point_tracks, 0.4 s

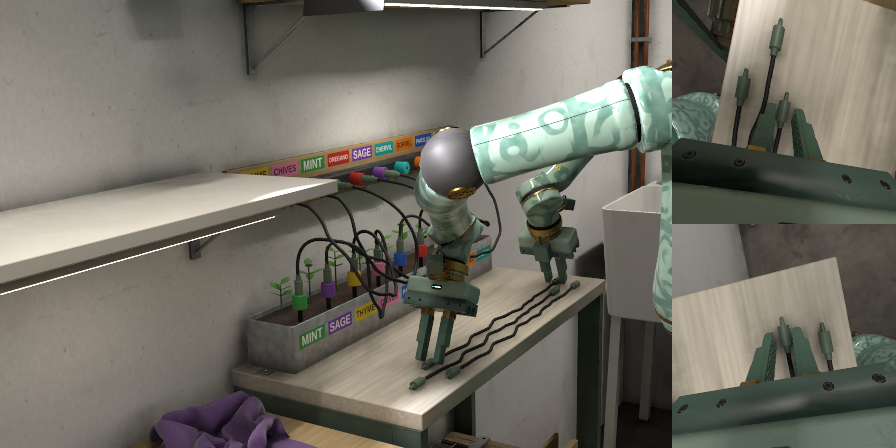R 462 110 1822, 30 78 55, 82 8 -56, 21. L 151 209 1385, -21 96 -18, -82 -8 56, 21. Base. Camera 1362, -4 -98 -20
0: (545.3, 230.9, 1.757)
1: (545.4, 274.3, 1.834)
2: (564.0, 276.5, 1.811)
10: (443.7, 281.0, 1.407)
11: (418.3, 351.9, 1.396)
12: (440.7, 356.0, 1.373)
base: (0.000, 0.000, 0.000)

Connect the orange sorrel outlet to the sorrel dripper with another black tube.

0: (545.6, 233.2, 1.757)
1: (545.5, 276.5, 1.834)
2: (564.2, 278.7, 1.812)
10: (443.9, 284.4, 1.408)
11: (418.4, 355.3, 1.397)
12: (440.9, 359.5, 1.375)
